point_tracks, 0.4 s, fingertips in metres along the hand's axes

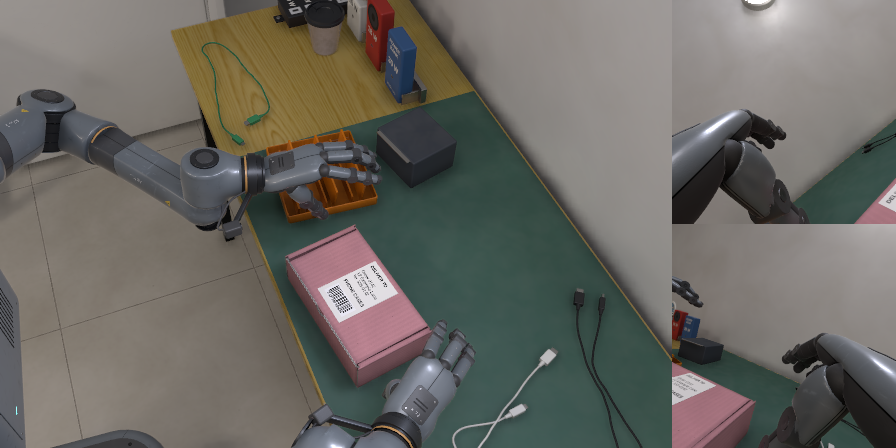R 116 194 1066, 10 -9 99, 67 -73 -14, 96, tips 17 -13 121, 29 106 123, 6 107 125, -18 107 121. L 17 -48 1202, 73 34 59, -67 52 53, 96, tips 17 13 122, 29 -106 124, 6 -107 125, -18 -107 121. Base. Camera 1861, 0 -61 -79
0: (418.6, 388.2, 0.947)
1: (390.1, 391.2, 1.073)
2: (446.7, 332.3, 1.058)
3 thumb: (0.017, -0.013, 0.121)
4 index: (0.029, 0.106, 0.123)
5 middle: (0.006, 0.107, 0.125)
6 ring: (-0.018, 0.107, 0.121)
10: (286.9, 163.1, 1.131)
11: (321.2, 211.7, 1.233)
12: (371.1, 171.7, 1.171)
13 thumb: (0.017, 0.013, 0.122)
14 index: (0.029, -0.106, 0.124)
15 middle: (0.006, -0.107, 0.125)
16 ring: (-0.018, -0.107, 0.121)
base: (0.000, 0.000, 0.000)

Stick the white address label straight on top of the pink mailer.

0: (400.2, 392.0, 0.919)
1: (397.1, 395.9, 1.048)
2: (439.6, 327.2, 1.019)
3 thumb: (0.018, -0.014, 0.122)
10: (287.2, 163.2, 1.131)
11: (321.4, 211.8, 1.233)
12: (371.4, 171.8, 1.171)
14 index: (0.030, -0.105, 0.124)
